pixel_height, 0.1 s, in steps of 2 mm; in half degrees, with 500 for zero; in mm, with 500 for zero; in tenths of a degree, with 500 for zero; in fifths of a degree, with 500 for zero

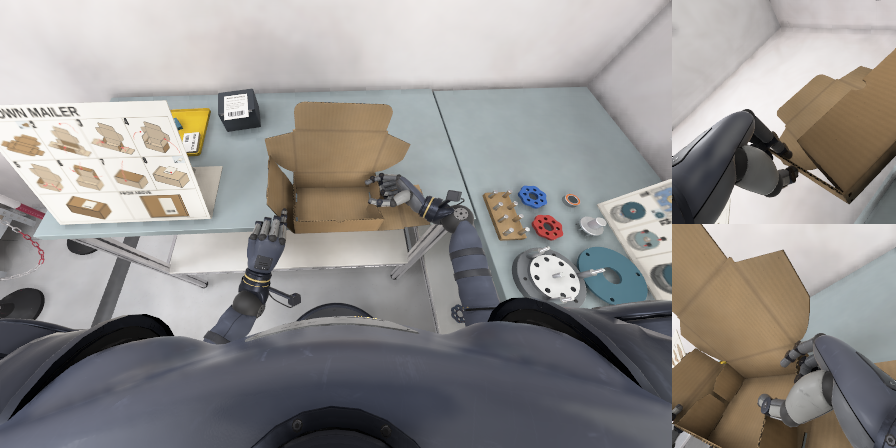R 98 535 353, -97 21 -7, -9 -6 99, 28, tips 28 20 124, 19 83 126, 6 43 73, -10 40 65, -21 39 59. L -130 500 265, 10 7 99, -39 92 -3, 4, tips 16 -32 124, 17 -57 127, 6 -44 69, -9 -40 61, -21 -40 55. Base. Head -2 64. Camera 1449, 0 90 44, 100 0 0

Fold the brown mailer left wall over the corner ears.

R371196451498500500511t487490500i496502500m500500500r500500500l500500500 L280214476500501491497t501499500i500498500m500500500r500500500l500500500 B500500500
